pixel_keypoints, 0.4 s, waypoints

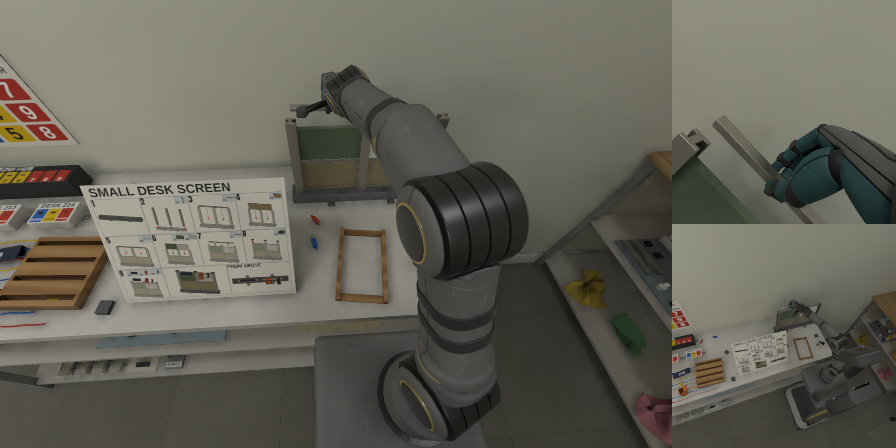R -20 -279 668, -9 21 97, -9 -98 20, 8, tips 13 28 105, 18 49 106, 3 49 105. Base. Camera 694, 0 -59 -81

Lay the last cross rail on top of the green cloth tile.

R496278520491336518491325515t500507498i499496498m500497499 B500500500
